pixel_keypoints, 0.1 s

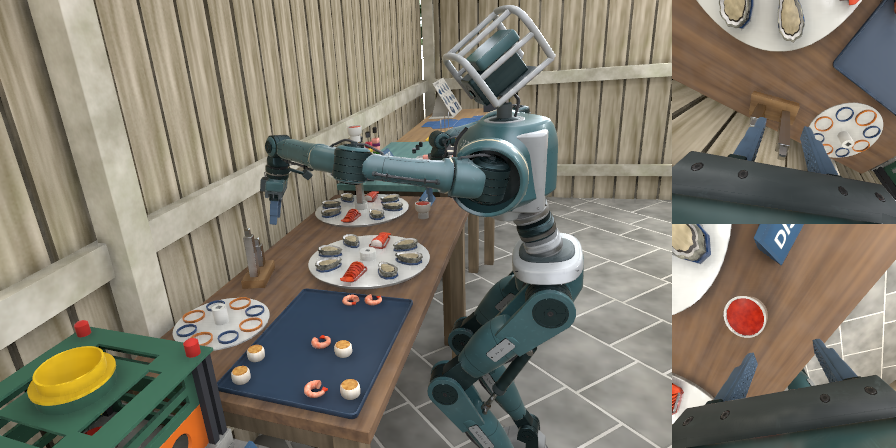R 385 -102 1825, 9 94 34, 91 -21 35, 78. L -177 -21 1441, -10 93 36, -5 36 -93, 49. Base. Camera 1446, -10 -93 -35

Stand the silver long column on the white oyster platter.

R602410500 L437428496433493496438481496 B500500500
